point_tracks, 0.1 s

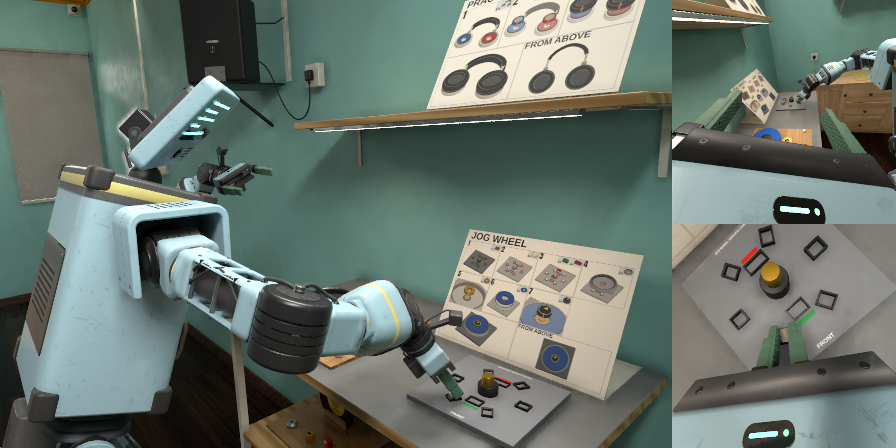R 232 323 909, 58 77 26, 20 17 -97, 13. L -229 -120 1310, 76 15 -64, -61 51 -60, 110. Base. Camera 538, -5 -98 -19
0: (420.2, 344.5, 0.878)
1: (449.2, 383.2, 0.925)
2: (456.5, 391.9, 0.893)
10: (228.2, 176.7, 1.387)
11: (237.1, 191.4, 1.271)
12: (270.0, 170.3, 1.350)
base: (0.000, 0.000, 0.000)

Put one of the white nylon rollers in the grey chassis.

0: (420.3, 344.9, 0.878)
1: (447.6, 381.8, 0.932)
2: (458.3, 394.4, 0.886)
10: (228.3, 176.8, 1.387)
11: (237.2, 191.4, 1.271)
12: (270.0, 170.3, 1.349)
